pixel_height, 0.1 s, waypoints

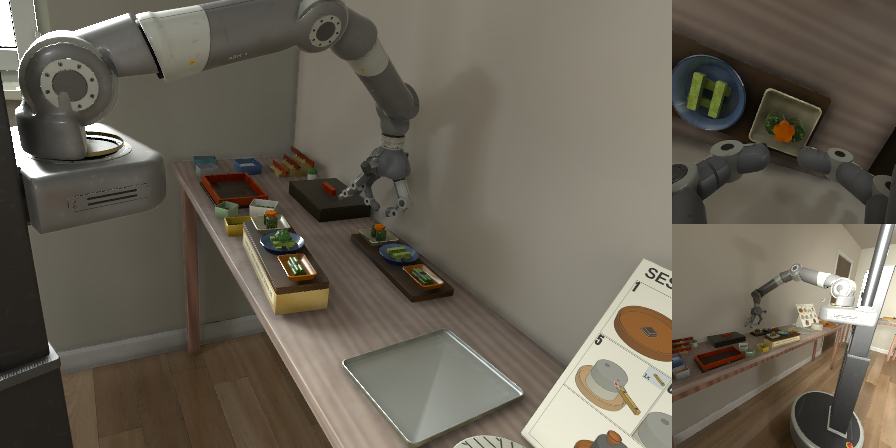R 165 481 1191, 0 100 0, -68 0 73, 25, tips 0 -25 158, 30 120 162, 0 23 160, -30 124 157. Base. Camera 580, 4 40 91, 100 -9 0

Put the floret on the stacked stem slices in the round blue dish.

R381211099501501500499t500500500i500504496m500499500r500500499 B500500499
